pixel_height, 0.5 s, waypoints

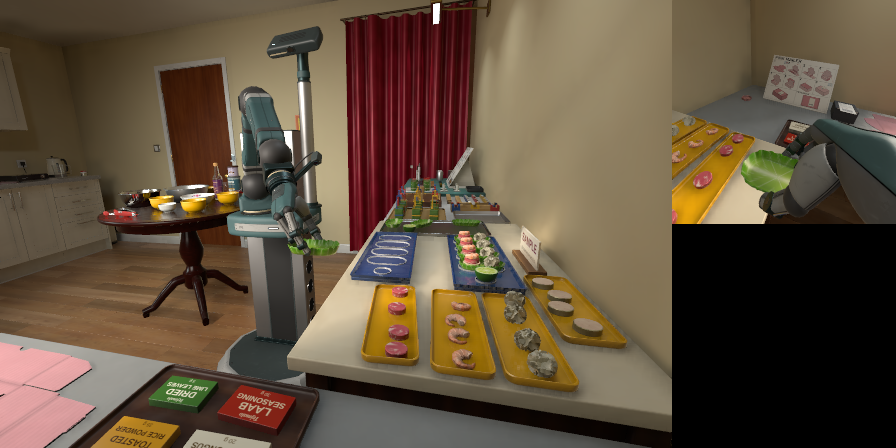R -53 182 617, 52 84 -16, -30 0 -95, 34, tips 15 13 124, 15 80 126, 6 44 70. Base. Camera 314, -1 23 97, 100 4 0

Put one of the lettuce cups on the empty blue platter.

R311243131500500500485t500503500i500497500m500500500 B361506446
